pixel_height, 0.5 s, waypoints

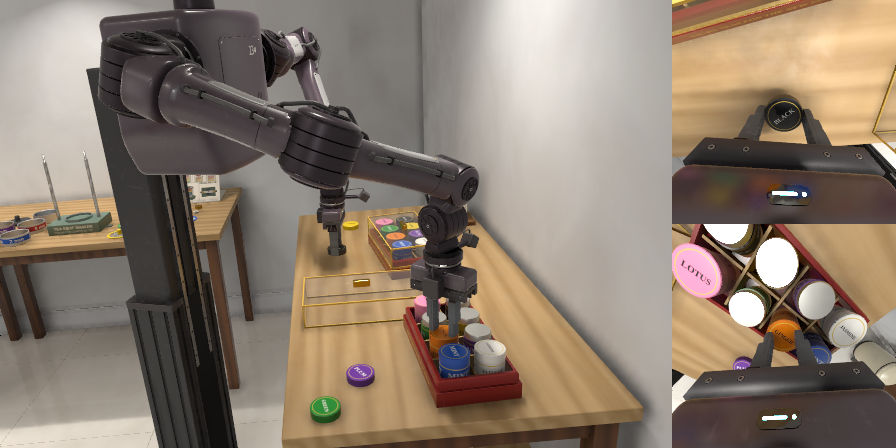R 162 520 869, 0 100 0, 76 0 -65, 30. L -39 555 1381, 0 100 0, -14 0 -99, 53. Base. Camera 613, -2 33 94, 100 7 0

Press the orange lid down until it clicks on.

R441323098500498501499 L366252082500520500490 B500500500
